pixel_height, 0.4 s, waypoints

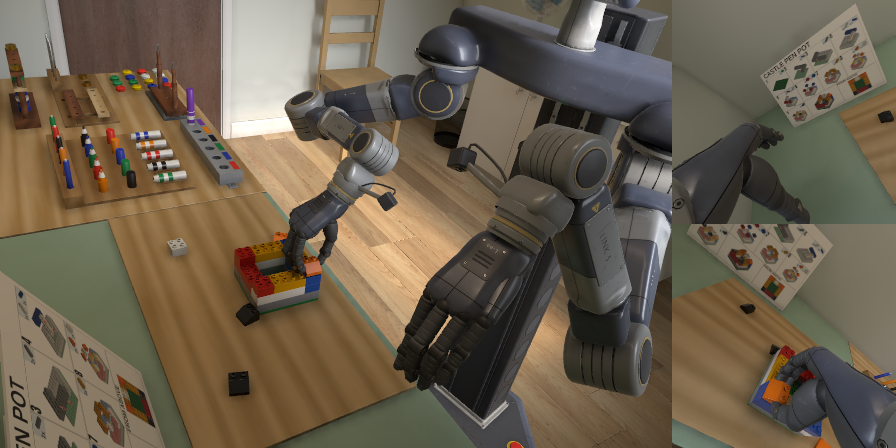R 26 624 801, 0 100 0, -88 0 -48, 26, tips 14 25 124, 24 66 125, 6 66 125, -10 43 56, -22 42 51. L 170 430 431, 0 100 0, 74 0 67, 96, tips 15 12 123, 21 -106 124, 4 -106 125, -13 -107 122, -28 -104 102. Base. Camera 718, 7 55 83, 99 -12 0

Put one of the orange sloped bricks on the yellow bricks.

R309264086503500502484t504533487i498483494m500484493r500500500l500500500 L439339288 B500500500
